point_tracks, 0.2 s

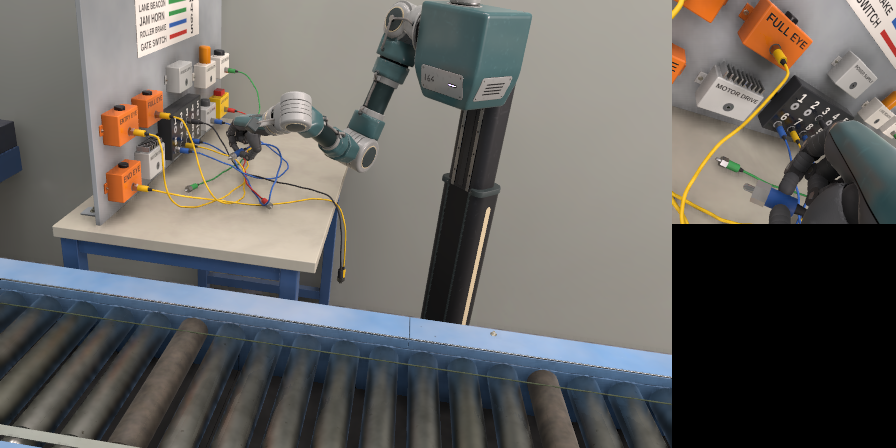R -235 -170 1445, -35 70 62, -68 -65 35, 3, tips 18 33 107, 19 56 110, 6 46 62, -10 43 55, -23 42 51. Base. Camera 1486, 9 -90 -43
0: (250.6, 112.4, 1.370)
1: (240.8, 155.8, 1.441)
2: (234.9, 150.0, 1.449)
3: (0.018, 0.033, 0.107)
4: (0.019, 0.056, 0.110)
5: (0.006, 0.046, 0.062)
6: (-0.010, 0.043, 0.055)
7: (-0.023, 0.042, 0.051)
base: (0.000, 0.000, 0.000)

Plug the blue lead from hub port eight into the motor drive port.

0: (245.1, 114.8, 1.394)
1: (234.5, 157.8, 1.462)
2: (230.5, 152.8, 1.471)
3: (0.018, 0.045, 0.099)
4: (0.022, 0.037, 0.096)
7: (-0.022, 0.042, 0.051)
